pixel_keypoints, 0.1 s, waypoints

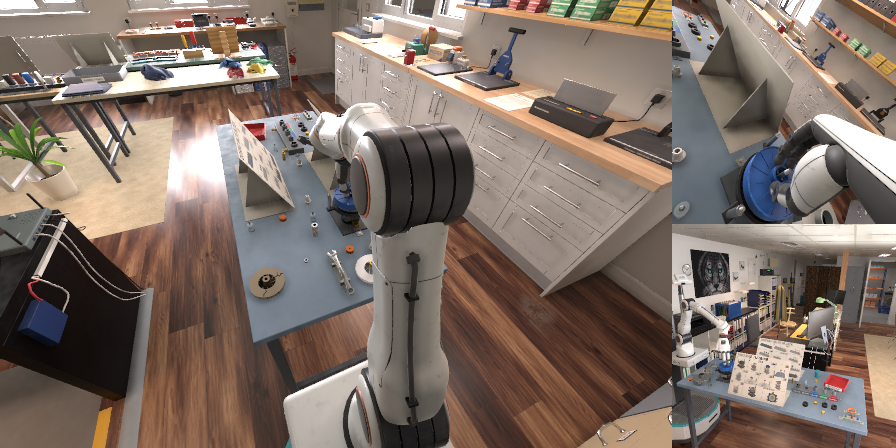R 52 -120 892, 1 70 71, 61 -57 56, 26, tips 21 42 176, 34 87 177, 8 91 177, -15 61 79, -31 60 72. Base. Head -22 45. Camera 689, 0 -71 -71

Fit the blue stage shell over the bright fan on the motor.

R514406510511453513516447504t502520494i498490497m500490497r500501500l501500500
